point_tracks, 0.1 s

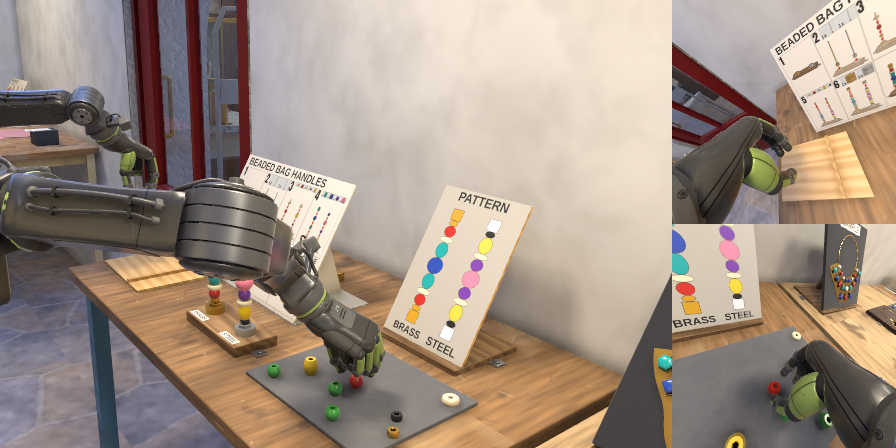R 32 228 1032, 5 84 55, 97 9 -24, 18, tips 15 24 124, 15 70 125, 6 43 73, -10 40 65, -21 39 59. L -443 -76 1475, -1 96 28, -60 22 -77, 25, tips 15 -27 125, 23 -67 125, 6 -66 126, -10 -40 66, -21 -39 60. Base. Camera 547, 2 -96 -27
0: (352.2, 309.0, 0.966)
1: (343.4, 365.3, 1.036)
2: (366.7, 368.8, 1.027)
3: (0.015, 0.024, 0.124)
4: (0.015, 0.070, 0.125)
5: (0.006, 0.043, 0.073)
6: (-0.010, 0.040, 0.065)
7: (-0.021, 0.039, 0.059)
10: (134.5, 136.3, 1.441)
11: (130.4, 191.1, 1.458)
12: (146.8, 187.5, 1.492)
13: (0.015, -0.027, 0.125)
14: (0.023, -0.067, 0.125)
15: (0.006, -0.066, 0.126)
16: (-0.010, -0.040, 0.066)
17: (-0.021, -0.039, 0.060)
base: (0.000, 0.000, 0.000)

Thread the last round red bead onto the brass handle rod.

0: (352.6, 316.5, 0.975)
1: (343.5, 371.8, 1.045)
2: (367.8, 375.4, 1.036)
3: (0.015, 0.023, 0.125)
4: (0.015, 0.072, 0.126)
5: (0.006, 0.043, 0.074)
6: (-0.010, 0.040, 0.066)
10: (134.6, 136.3, 1.441)
11: (130.4, 191.1, 1.458)
12: (146.9, 187.5, 1.492)
15: (0.006, -0.067, 0.125)
17: (-0.021, -0.039, 0.059)
